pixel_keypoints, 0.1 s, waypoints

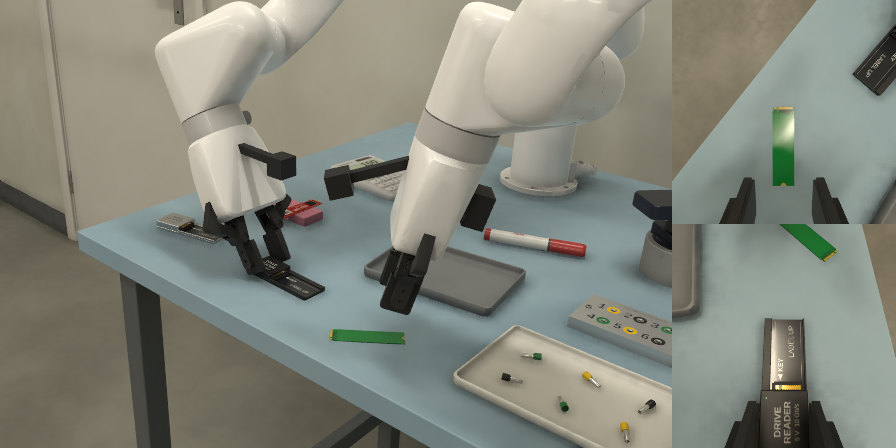R -91 31 914, 36 93 2, -69 28 -67, 34. L 67 57 760, -29 87 40, 4 -41 91, 40. Camera 433, 3 -91 -41

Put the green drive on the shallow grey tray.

R392401500449522508403549492 L603425500562560500563601500
